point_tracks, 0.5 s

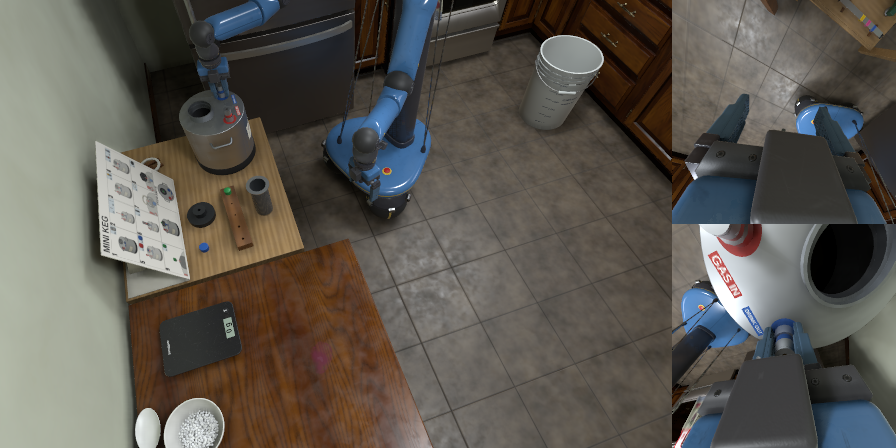R -395 -453 1496, 3 52 85, -99 16 -6, 28. L 91 -122 1436, 3 53 85, -61 -67 43, 94. Base. Camera 1250, -3 -53 -85
0: (210.7, 62.2, 1.394)
1: (227.1, 90.5, 1.497)
2: (213.2, 92.4, 1.494)
10: (363.6, 162.7, 1.334)
11: (351.8, 175.4, 1.461)
12: (373.7, 197.1, 1.411)
base: (0.000, 0.000, 0.000)

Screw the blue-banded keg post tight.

0: (211.3, 61.7, 1.394)
1: (222.1, 92.5, 1.492)
2: (219.5, 89.3, 1.501)
10: (363.9, 162.4, 1.334)
11: (352.0, 175.1, 1.460)
12: (373.9, 196.9, 1.411)
